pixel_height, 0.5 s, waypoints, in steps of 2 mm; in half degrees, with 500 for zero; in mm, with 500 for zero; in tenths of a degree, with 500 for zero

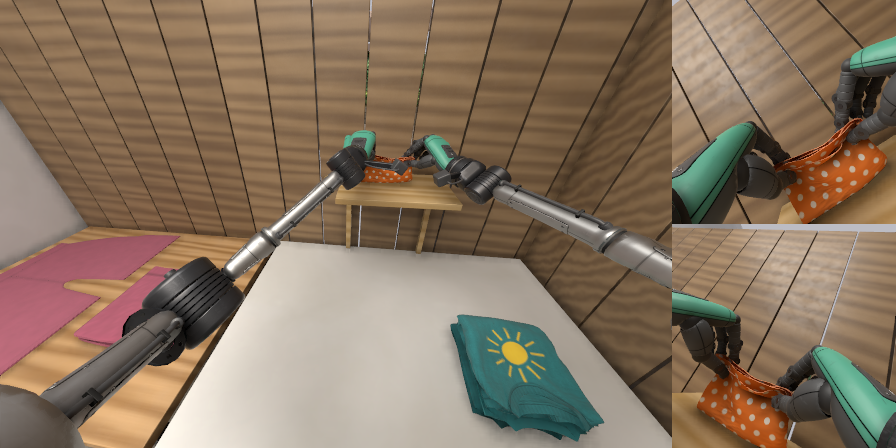R 196 171 623, -45 47 76, -8 -87 49, 0, tips 16 37 125, 22 52 126, 6 53 126, -12 47 121, -28 49 109. L 94 171 639, 24 60 76, -14 80 -58, 0, tips 17 -38 125, 21 -53 126, 9 -52 126, -12 -47 121, -28 -49 110. Base. Camera 1369, -1 52 85, 100 1 0

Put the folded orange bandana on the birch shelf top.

R406167589494500501500t505543476i496476488m499487493r499500500l500500500 L368166589494500501500t503460478i496526487m496513492r500500500l500500500
